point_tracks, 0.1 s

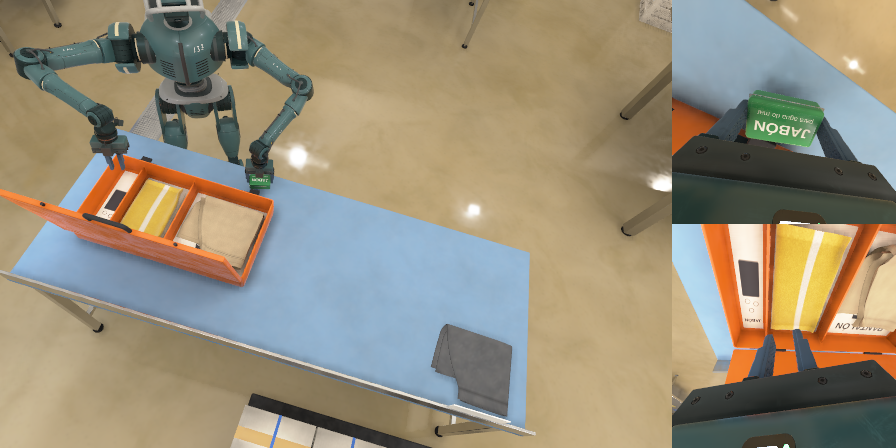R -798 -211 1520, -11 69 71, 99 -1 16, 26. L -332 -193 1820, -14 48 87, 99 2 15, 90. Base. Camera 1599, 14 -48 -87
0: (107.0, 137.5, 1.434)
1: (109.5, 164.9, 1.516)
2: (122.9, 165.1, 1.524)
10: (258.5, 162.1, 1.716)
11: (271.7, 179.2, 1.828)
12: (246.2, 178.3, 1.811)
base: (0.000, 0.000, 0.000)

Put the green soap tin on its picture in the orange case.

0: (107.0, 137.4, 1.434)
1: (109.5, 164.9, 1.516)
2: (122.9, 165.1, 1.524)
10: (257.5, 155.7, 1.678)
11: (270.6, 173.9, 1.789)
12: (245.5, 172.0, 1.776)
